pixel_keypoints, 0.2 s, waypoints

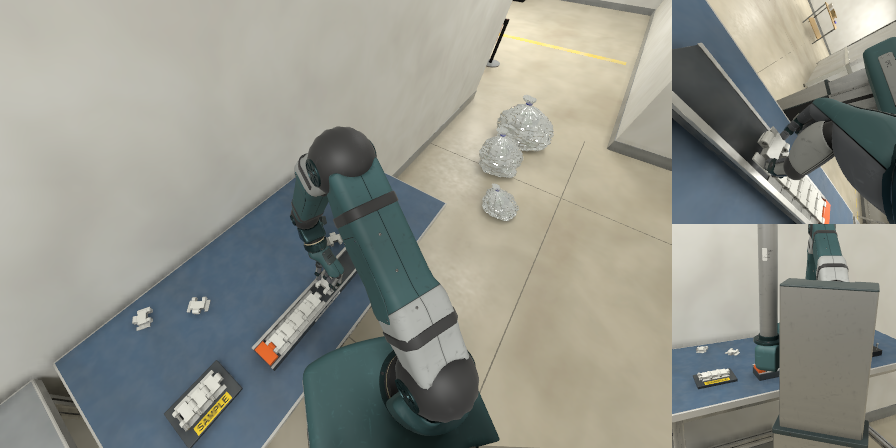R -30 179 850, -22 72 66, 78 53 -33, 24, tips 15 19 124, 15 71 125, 6 45 63. Base. Camera 1713, 0 -61 -79

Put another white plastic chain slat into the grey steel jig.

R497550514486585509493593515t501509499i501490498m500500500 B500500500
